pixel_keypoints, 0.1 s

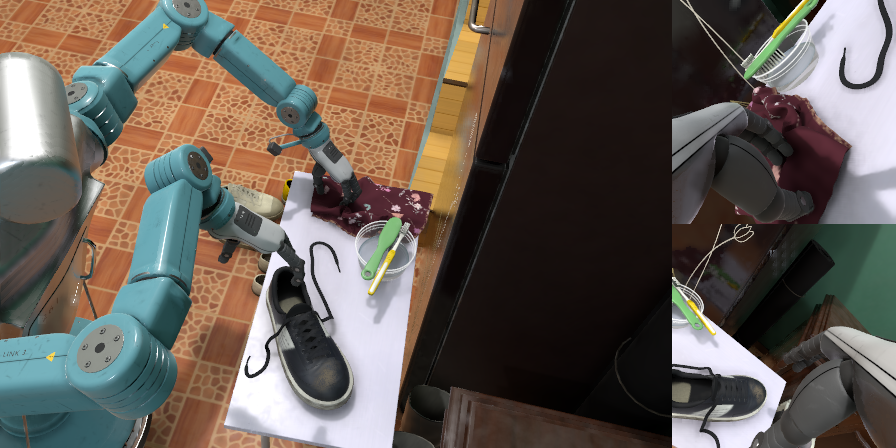R -117 64 1110, -6 61 79, 97 21 -8, 96, tips 15 -12 123, 21 106 124, 4 106 125. L -7 -63 1555, -6 61 79, -86 -43 27, 43, tips 15 -18 124, 22 -76 125, 4 -76 125. Camera 1807, 6 -61 -79

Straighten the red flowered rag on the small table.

R422489500 L494410493479458493502474494t500500500i500500500m500500500
